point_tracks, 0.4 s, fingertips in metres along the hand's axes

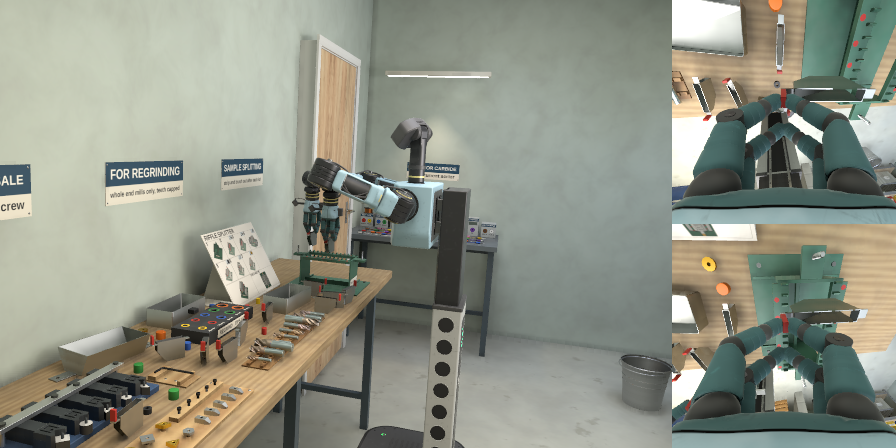R -102 25 2419, -1 97 25, 30 -23 92, 0, tips 19 -6 130, 19 9 131, -19 5 130, -19 -5 130. L -23 53 2249, -2 97 25, 30 -23 93, 0, tips 19 7 130, 19 -8 131, -19 -5 130, -19 5 130. Base. Camera 623, 5 -99 -14
0: (311.4, 201.5, 2.389)
1: (310.5, 229.3, 2.409)
2: (312.1, 228.2, 2.428)
3 thumb: (0.019, -0.006, 0.130)
4 index: (0.019, 0.009, 0.131)
5 middle: (-0.019, 0.005, 0.130)
6 ring: (-0.019, -0.005, 0.130)
10: (329.7, 207.1, 2.219)
11: (330.0, 235.7, 2.258)
12: (328.4, 237.0, 2.240)
13 thumb: (0.019, 0.007, 0.130)
14 index: (0.019, -0.008, 0.131)
15 middle: (-0.019, -0.005, 0.130)
16 ring: (-0.019, 0.005, 0.130)
base: (0.000, 0.000, 0.000)

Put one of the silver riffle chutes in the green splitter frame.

0: (311.1, 201.5, 2.386)
1: (310.2, 229.3, 2.407)
2: (311.8, 228.2, 2.425)
3 thumb: (0.019, 0.015, 0.118)
4 index: (0.019, -0.029, 0.102)
5 middle: (-0.019, -0.027, 0.105)
6 ring: (-0.019, 0.027, 0.105)
10: (329.4, 207.1, 2.217)
11: (329.7, 235.7, 2.256)
12: (328.2, 237.0, 2.237)
13 thumb: (0.019, -0.016, 0.116)
14 index: (0.019, 0.029, 0.103)
15 middle: (-0.019, 0.027, 0.105)
16 ring: (-0.019, -0.027, 0.105)
base: (0.000, -0.010, 0.000)
